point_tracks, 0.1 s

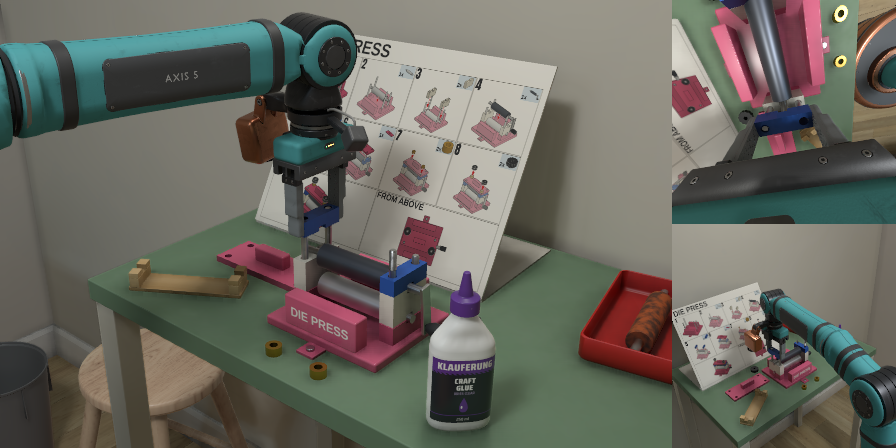R -26 -8 1106, 0 91 40, -65 31 -69, 69. Camera 578, -1 -91 -41
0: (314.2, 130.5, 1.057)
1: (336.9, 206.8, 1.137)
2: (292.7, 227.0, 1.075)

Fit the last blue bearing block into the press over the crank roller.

0: (314.4, 135.9, 1.061)
1: (335.2, 212.5, 1.137)
2: (295.3, 231.1, 1.081)
